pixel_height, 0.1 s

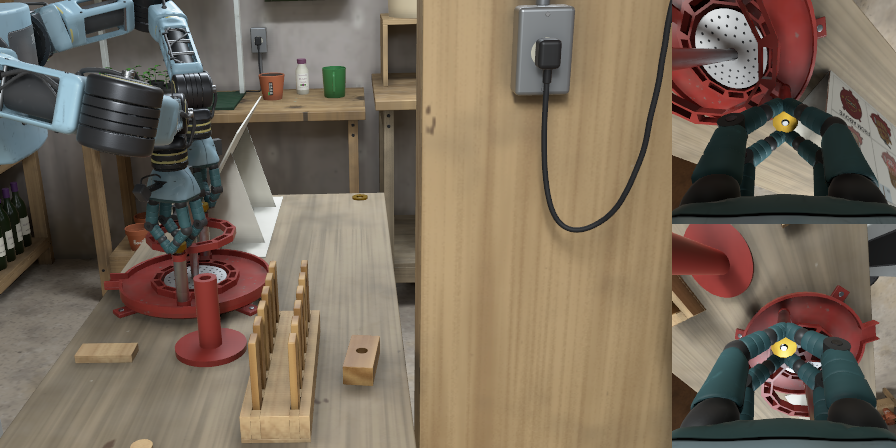R -281 459 1237, 0 100 0, -91 0 41, 0, tips 19 -1 129, 19 5 129, -19 6 131, -19 -6 130. L -275 458 1452, 0 100 0, -55 0 83, 0, tips 19 5 130, 19 -6 130, -19 -2 128, -19 5 129. Base. Camera 596, -1 33 94, 100 3 0

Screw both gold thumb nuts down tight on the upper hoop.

R177242138500503500514t499484502i500512501m500512500r500489501 L201203139500503500514t499513501i500489500m500485502r500512501 B500500500
